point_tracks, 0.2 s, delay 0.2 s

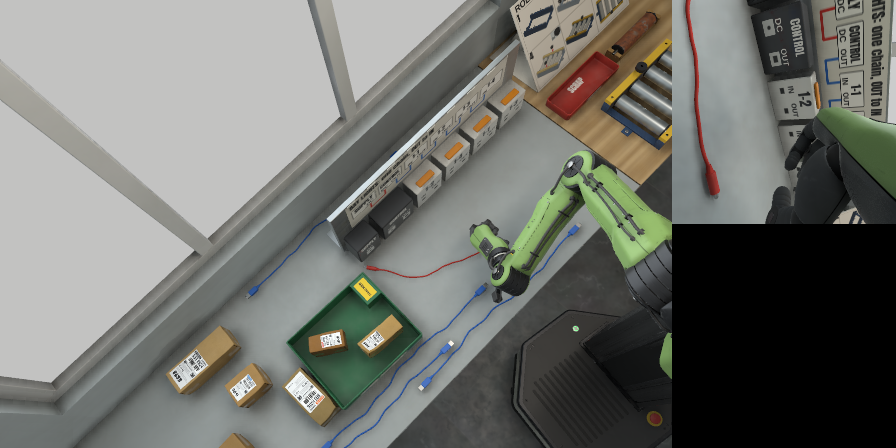R 418 25 1554, 52 -29 80, -78 -55 31, 11, tips 17 29 106, 17 66 108, 7 44 74, -10 40 65. Base. Camera 1621, -15 -33 -93
0: (478.1, 247.0, 1.458)
1: (498.0, 235.7, 1.549)
2: (488.0, 229.2, 1.559)
3: (0.017, 0.029, 0.106)
4: (0.017, 0.066, 0.108)
5: (0.007, 0.044, 0.074)
6: (-0.010, 0.040, 0.065)
base: (0.000, 0.000, 0.000)

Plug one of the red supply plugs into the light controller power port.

0: (477.1, 247.4, 1.467)
1: (497.5, 237.0, 1.558)
2: (487.7, 230.3, 1.567)
4: (0.017, 0.065, 0.108)
5: (0.007, 0.044, 0.075)
6: (-0.010, 0.040, 0.066)
